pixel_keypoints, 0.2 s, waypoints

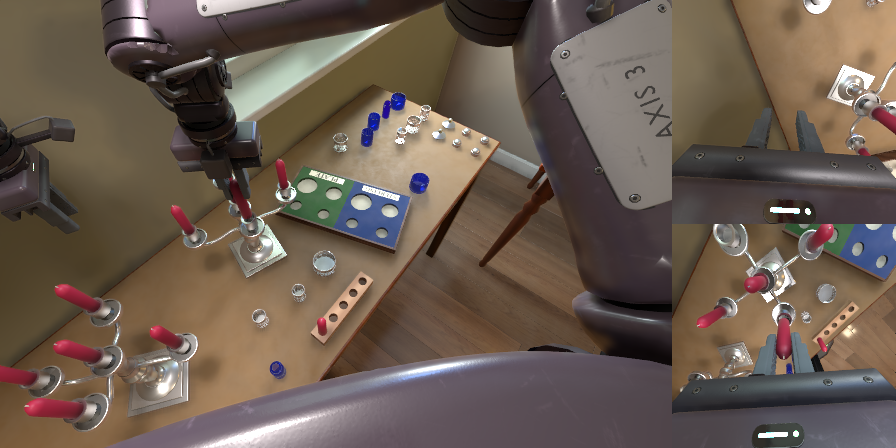R -163 -55 521, 0 56 83, 100 -8 5, 17. L -448 -11 526, 0 56 83, 47 73 -49, 30. Base. Camera 1503, 0 -55 -83

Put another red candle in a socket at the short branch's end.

R381374525394457521412455520 L171413500 B500500500
